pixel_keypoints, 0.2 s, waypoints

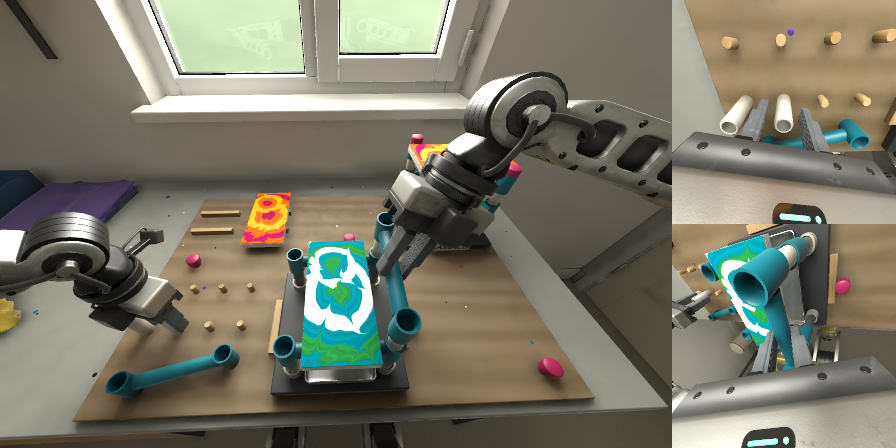R 80 60 309, -40 79 47, 91 27 32, 20. L -301 173 401, 0 71 70, 97 16 -17, 44. Base. Head -2 45. Camera 464, 0 -71 -71

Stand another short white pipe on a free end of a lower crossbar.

R608459521549566527561570505 L288590501339644508326639493 B500500500 E498499
